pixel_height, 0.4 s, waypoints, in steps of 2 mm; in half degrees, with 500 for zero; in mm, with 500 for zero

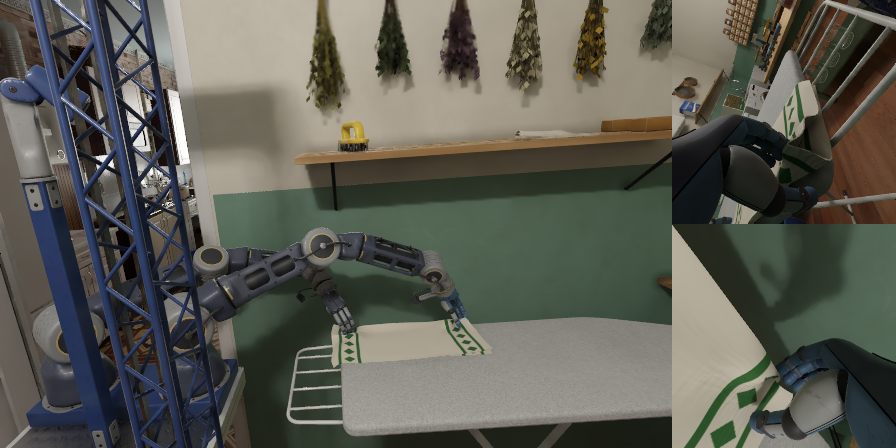R 330 569 994, 38 87 -32, 27 23 94, 43, tips 13 12 105, 18 67 105, 3 67 105, -10 67 102. L -17 570 994, 35 93 -13, -27 23 94, 43, tips 12 -11 104, 18 -67 105, 4 -67 105, -10 -67 102. Camera 1470, -2 24 97, 100 7 0

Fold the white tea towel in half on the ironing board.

R457316455500500500499t500501500i500499500m501501500r500500500 L342324455500500500501t500500500i500500500m500500500r500500500
